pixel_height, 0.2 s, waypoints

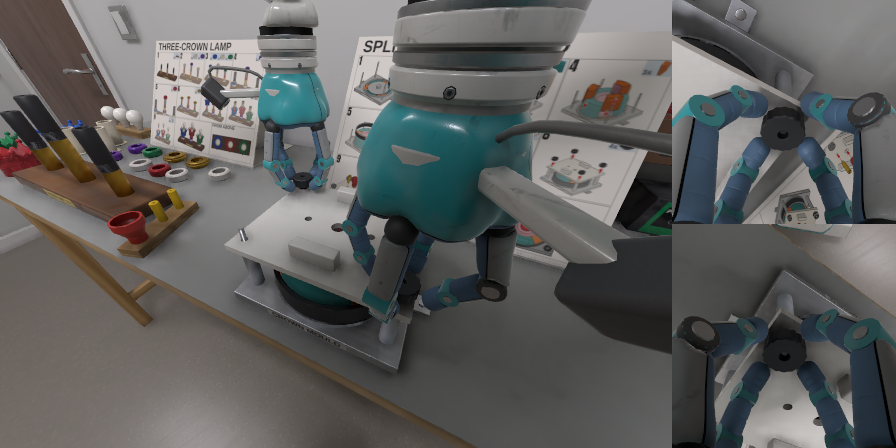R 53 144 111, 0 100 0, -80 0 60, 32, tips 0 -23 123, 23 0 123, 0 23 123, -23 0 123. L -48 146 295, 1 100 0, -77 1 64, 33, tips 0 24 123, 23 0 123, 0 -23 123, -23 0 123. Base. Head 0 38. Camera 251, 0 62 78, 100 0 0

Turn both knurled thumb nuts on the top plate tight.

R403279107500422500499t500500500i500500500m500500500r500500500 L302176105500423500499i500500499m500500499r501500500 B499500500 E501500
